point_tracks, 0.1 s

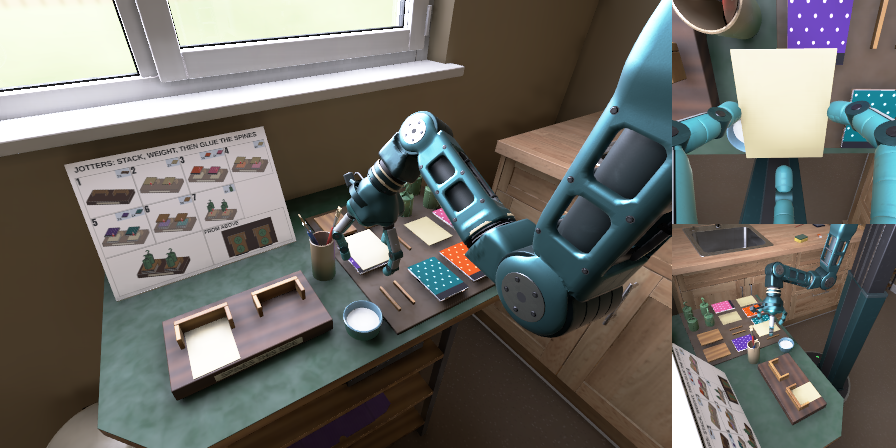R 73 57 646, 3 81 59, 100 0 -5, 85, tips 0 -52 153, 46 26 153, -41 23 152. Base. Camera 551, -2 -81 -59
0: (375.0, 199.9, 0.575)
1: (345.5, 252.6, 0.648)
2: (399.9, 252.6, 0.643)
3: (0.000, -0.052, 0.153)
4: (0.046, 0.026, 0.153)
5: (-0.041, 0.023, 0.152)
base: (0.000, 0.000, 0.000)

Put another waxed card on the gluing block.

0: (351.1, 209.2, 0.550)
1: (326.8, 263.1, 0.622)
2: (375.0, 263.4, 0.618)
3: (0.000, -0.049, 0.153)
4: (0.042, 0.022, 0.153)
5: (-0.040, 0.023, 0.152)
